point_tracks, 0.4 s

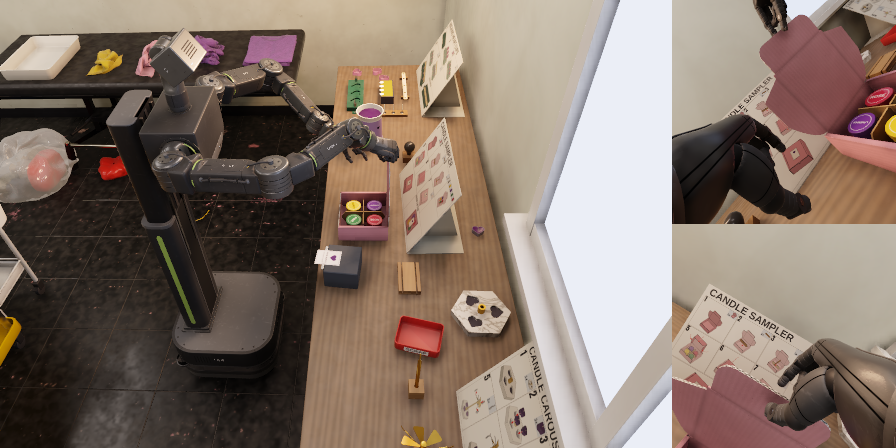R 173 -211 1662, 22 49 84, 98 -12 -19, 12, tips 13 21 104, 13 56 106, 5 36 62, -8 34 55, -18 33 50. L 82 -239 1907, 45 75 49, -78 6 63, 37, tips 12 -5 105, 13 -73 106, 5 -36 62, -8 -33 56, -18 -33 50. Base. Camera 1316, -4 -71 -70
0: (383.4, 133.7, 1.561)
1: (383.6, 158.3, 1.665)
2: (393.6, 156.8, 1.659)
3: (0.013, 0.021, 0.104)
4: (0.013, 0.056, 0.106)
5: (0.005, 0.036, 0.062)
6: (-0.008, 0.034, 0.055)
7: (-0.018, 0.033, 0.050)
10: (342.6, 131.3, 1.849)
11: (351.0, 159.4, 1.925)
12: (363.3, 157.2, 1.890)
13: (0.012, -0.005, 0.105)
14: (0.013, -0.073, 0.106)
15: (0.005, -0.036, 0.062)
16: (-0.008, -0.033, 0.056)
17: (-0.018, -0.033, 0.050)
base: (0.000, 0.000, 0.000)

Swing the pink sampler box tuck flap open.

0: (383.1, 137.0, 1.570)
1: (383.2, 161.2, 1.674)
2: (393.6, 159.7, 1.668)
3: (0.013, 0.020, 0.104)
4: (0.013, 0.058, 0.105)
5: (0.005, 0.037, 0.063)
6: (-0.008, 0.033, 0.055)
7: (-0.017, 0.033, 0.050)
10: (342.6, 131.3, 1.849)
11: (350.9, 159.4, 1.925)
12: (363.4, 157.2, 1.889)
13: (0.012, -0.006, 0.105)
16: (-0.008, -0.033, 0.055)
17: (-0.018, -0.033, 0.049)
